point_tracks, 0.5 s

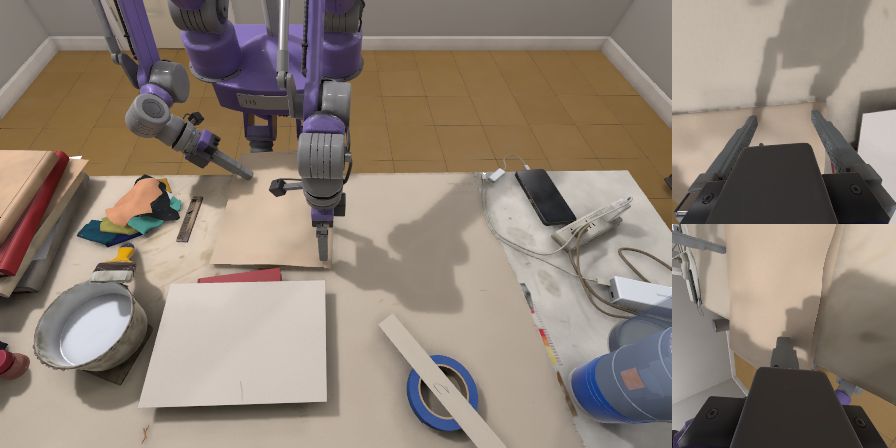R -219 -122 820, 70 41 58, -71 38 59, 0. L -25 28 712, -1 56 83, -2 83 -56, 80. Camera 629, 1 -56 -83
0: (200.6, 147.0, 0.751)
1: (248.4, 171.6, 0.814)
2: (243.9, 175.4, 0.826)
10: (322.4, 201.8, 0.613)
11: (322.5, 256.8, 0.684)
12: (324.4, 217.1, 0.740)

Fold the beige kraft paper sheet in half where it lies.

0: (201.1, 147.6, 0.752)
1: (248.7, 172.2, 0.816)
2: (244.1, 176.0, 0.828)
10: (321.5, 185.9, 0.575)
11: (321.8, 245.8, 0.647)
12: (323.8, 204.9, 0.703)
